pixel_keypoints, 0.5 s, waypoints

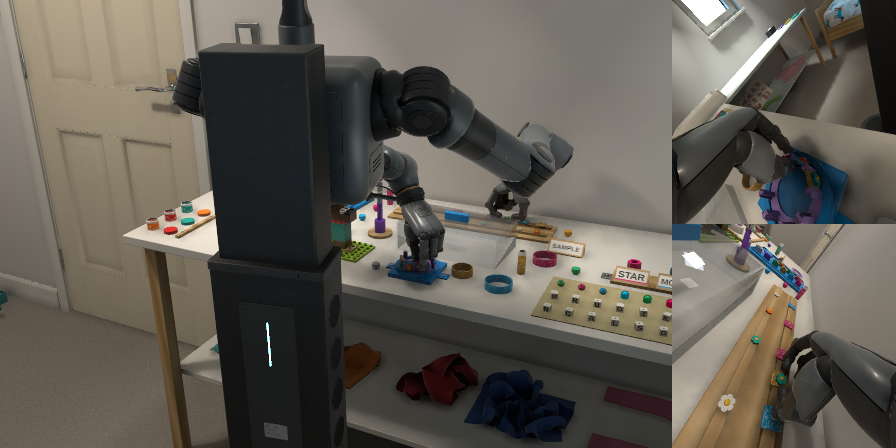R 445 -13 1875, 3 92 39, -77 -23 59, 12, tips 17 27 107, 26 66 109, 6 44 75, -13 40 66. L 190 88 1589, 8 94 33, -46 -26 85, 0, tips 17 -36 123, 24 -56 125, 6 -45 64, -14 -43 56. Base. Camera 725, -3 -93 -38

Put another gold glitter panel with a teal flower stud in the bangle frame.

R672426500673493501664490499t501504501i499494499m500499500r500500500 L582481500581555502588561498t500501500i500499500m500500500r500501501 B500500500
